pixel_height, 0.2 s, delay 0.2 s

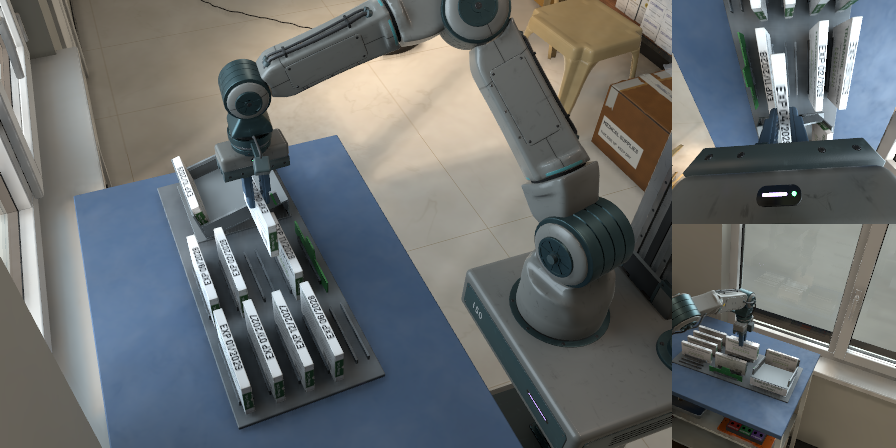R -137 808 855, 0 100 1, -93 0 -38, 15. Base. Camera 976, 0 71 70, 100 0 0

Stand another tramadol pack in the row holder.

R223167171500500501496 B500500500
